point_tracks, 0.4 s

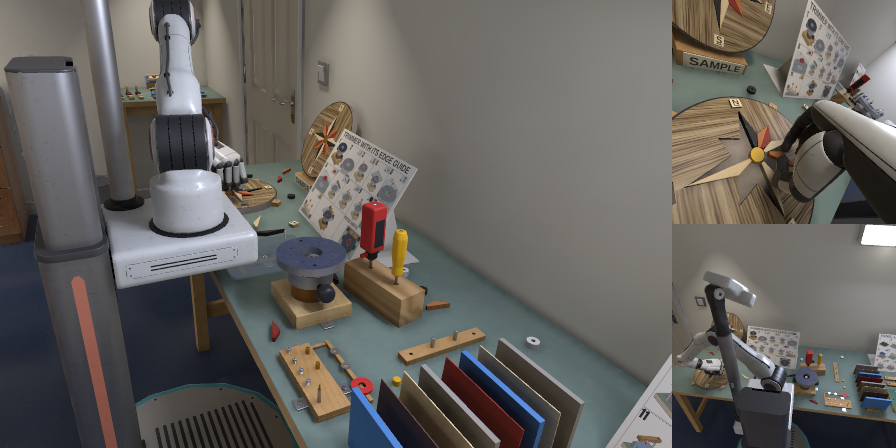R -349 -103 1594, 3 92 38, 90 14 -41, 0, tips 24 49 155, 26 79 157, 9 62 97, -14 58 86, -30 57 78. Base. Camera 1434, 4 -91 -41
0: (224.8, 156.2, 1.548)
1: (226.5, 191.4, 1.598)
2: (231.5, 192.1, 1.589)
3: (0.024, 0.049, 0.155)
4: (0.026, 0.079, 0.157)
5: (0.009, 0.062, 0.097)
6: (-0.014, 0.058, 0.086)
7: (-0.030, 0.057, 0.078)
base: (0.000, 0.000, 0.000)

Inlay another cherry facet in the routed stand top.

0: (225.1, 157.7, 1.550)
1: (226.2, 192.8, 1.600)
2: (231.2, 193.6, 1.591)
3: (0.024, 0.052, 0.154)
4: (0.026, 0.077, 0.156)
5: (0.009, 0.062, 0.098)
6: (-0.014, 0.059, 0.087)
7: (-0.030, 0.058, 0.078)
